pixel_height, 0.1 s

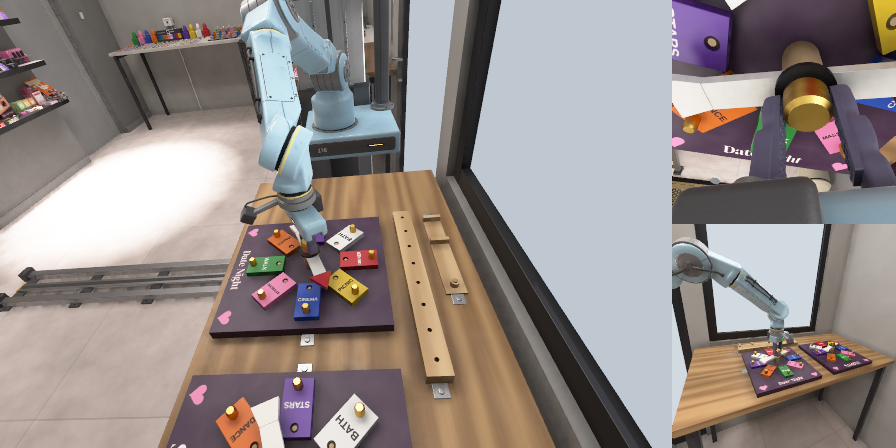R -103 406 472, 0 100 0, 46 0 -89, 29. Base. Camera 471, -6 62 78, 99 10 0

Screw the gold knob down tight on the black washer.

R308236065500552500489 B500500500
